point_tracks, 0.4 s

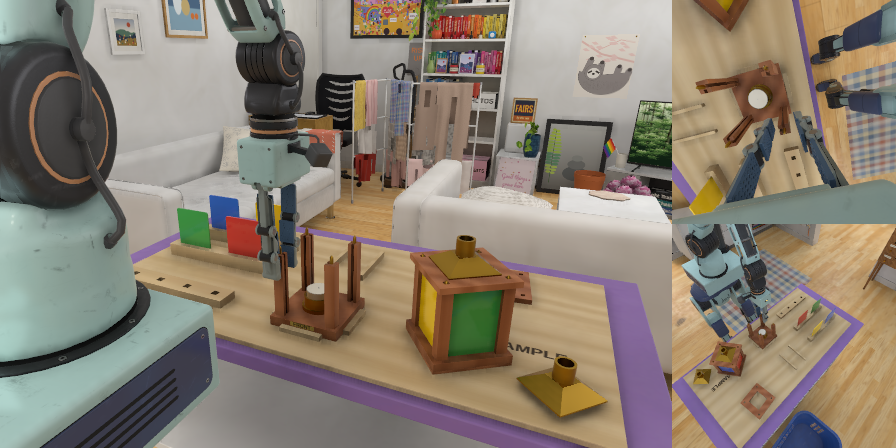R -83 51 702, 0 94 34, -42 31 -85, 36. Base. Camera 406, 0 -94 -34
0: (275.5, 179.0, 0.661)
1: (288.7, 250.8, 0.726)
2: (269.0, 265.1, 0.679)
base: (0.000, 0.000, 0.000)

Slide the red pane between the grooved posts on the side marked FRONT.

0: (273.8, 146.1, 0.648)
1: (286.0, 223.2, 0.709)
2: (268.7, 233.9, 0.668)
